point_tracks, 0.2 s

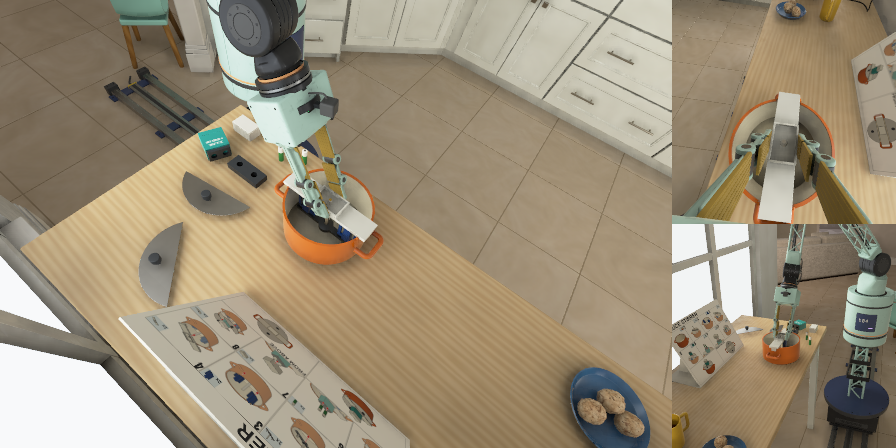R -16 -54 675, 27 71 65, -61 65 -46, 47. Base. Camera 1539, 12 -49 -86
0: (309.1, 147.9, 0.597)
1: (337.3, 187.5, 0.691)
2: (317.4, 207.1, 0.660)
base: (0.000, 0.000, 0.000)

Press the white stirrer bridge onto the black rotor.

0: (308.9, 151.6, 0.606)
1: (335.3, 191.5, 0.697)
2: (318.6, 208.2, 0.671)
